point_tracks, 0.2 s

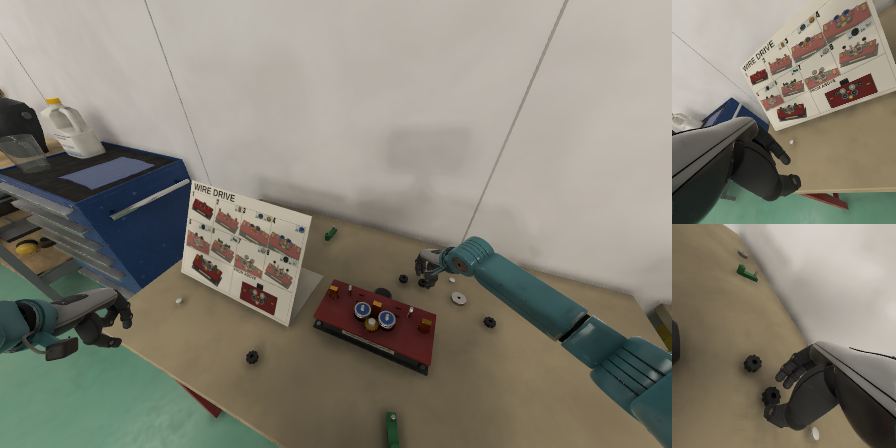R 266 163 717, 0 80 61, -11 -60 79, 34, tips 15 22 124, 23 71 125, 6 71 125. L -408 204 452, 0 79 61, 11 61 -78, 9, tips 15 -30 124, 15 -64 125, 6 -43 74. Base. Camera 600, 0 -79 -61
0: (433.6, 248.0, 0.644)
1: (427.3, 284.5, 0.696)
2: (420.1, 270.5, 0.738)
3: (0.015, 0.022, 0.124)
4: (0.023, 0.071, 0.125)
5: (0.006, 0.071, 0.125)
10: (77.2, 292.1, 0.378)
11: (114.5, 338.5, 0.440)
12: (123.6, 323.8, 0.463)
13: (0.015, -0.030, 0.124)
14: (0.015, -0.064, 0.125)
15: (0.006, -0.043, 0.074)
base: (0.000, 0.000, 0.000)

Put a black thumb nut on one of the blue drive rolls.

0: (432.4, 252.0, 0.652)
1: (426.3, 287.8, 0.703)
2: (419.3, 273.7, 0.746)
10: (76.9, 292.3, 0.378)
11: (114.3, 338.6, 0.440)
12: (123.4, 324.0, 0.463)
15: (0.006, -0.044, 0.074)
